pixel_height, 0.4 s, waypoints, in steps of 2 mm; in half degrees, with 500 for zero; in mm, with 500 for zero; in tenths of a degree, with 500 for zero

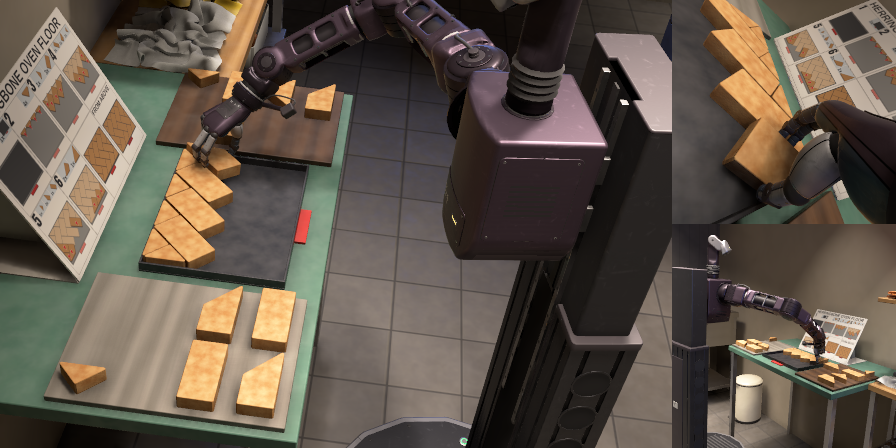R -140 1038 1374, -17 98 0, -76 -13 -63, 50, tips 12 7 104, 20 69 105, 5 69 105, -8 36 47, -18 35 43. Base. Camera 1876, 5 65 76, 100 -8 0

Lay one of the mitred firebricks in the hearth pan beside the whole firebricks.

R216155419497500505509t499495500i500506500m500506500r500500500l500500500 B500500500
